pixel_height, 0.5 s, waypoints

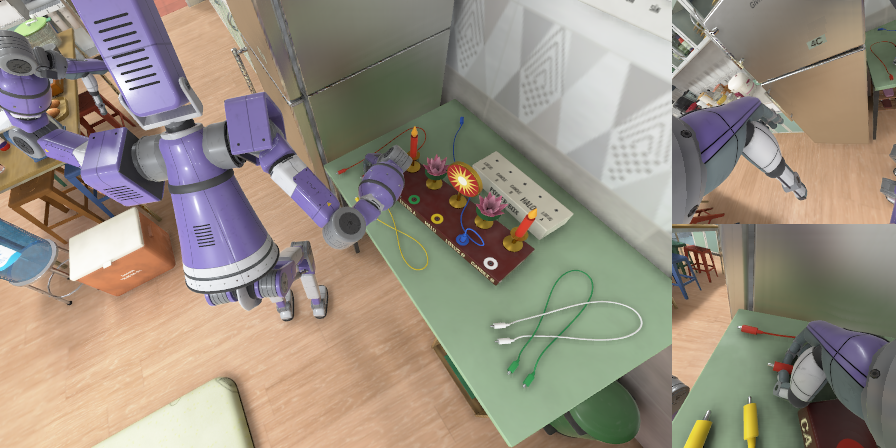R -44 929 732, -34 94 -6, -20 -1 98, 2, tips 18 34 106, 19 57 107, 6 44 71, -10 40 63. L -713 495 771, 0 100 0, -51 0 -86, 96, tips 15 12 123, 21 -106 124, 4 -106 125, -13 -107 122. Base. Camera 924, -14 85 50, 99 17 0

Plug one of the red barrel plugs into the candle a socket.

R364170019500500500498t500504498i501496498m500500494r500501494 L118096429 B500500500
